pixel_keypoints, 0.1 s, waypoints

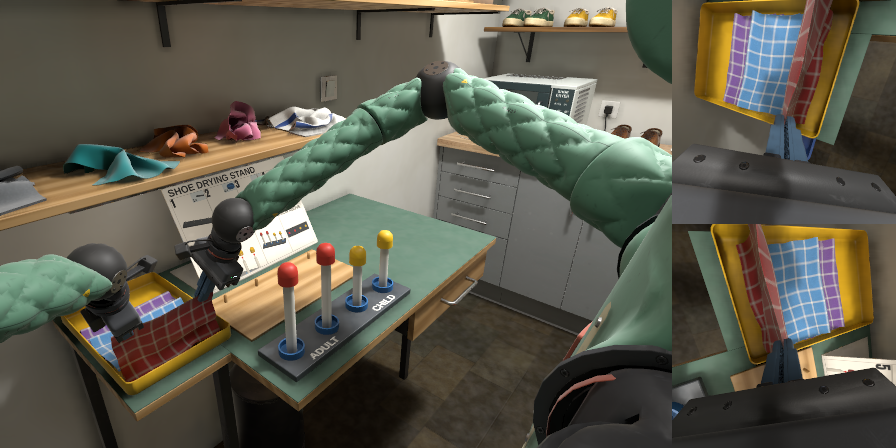R -291 152 934, -45 76 46, -69 -63 37, 3. L -402 204 819, -16 63 76, 69 62 -37, 3. Base. Camera 645, 0 -91 -42

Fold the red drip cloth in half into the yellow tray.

R380549521365614520358599522 L272619525290669522283653524 B500500500
